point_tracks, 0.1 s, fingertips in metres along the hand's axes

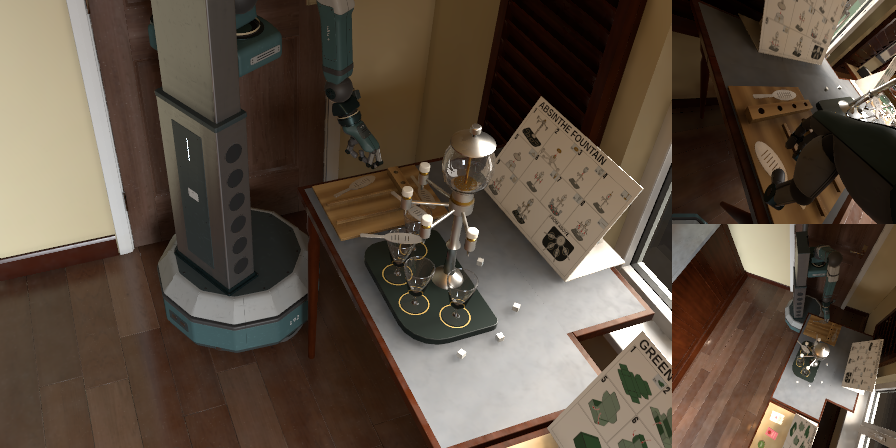R 72 -172 2191, -15 65 74, 77 55 -32, 21, tips 16 21 107, 17 72 106, 6 44 73. Base. Camera 1415, 4 -74 -67
0: (368.4, 130.6, 2.102)
1: (354.7, 158.2, 2.198)
2: (366.2, 165.9, 2.185)
3 thumb: (0.016, 0.021, 0.107)
4 index: (0.017, 0.072, 0.106)
5 middle: (0.006, 0.044, 0.073)
base: (0.000, 0.000, 0.000)

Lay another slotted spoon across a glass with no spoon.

0: (362.8, 135.6, 2.101)
1: (352.8, 164.5, 2.198)
2: (365.4, 172.6, 2.178)
3 thumb: (0.016, 0.018, 0.106)
4 index: (0.016, 0.076, 0.107)
5 middle: (0.006, 0.043, 0.074)
